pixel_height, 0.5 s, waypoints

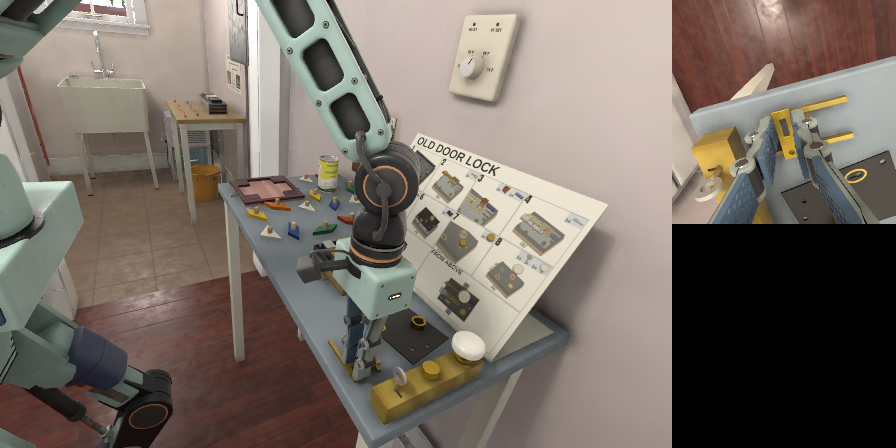R 67 401 354, 0 100 0, -48 0 88, 17. Base. Camera 429, 4 46 89, 100 -9 0

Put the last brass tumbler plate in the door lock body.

R354325055499524500483
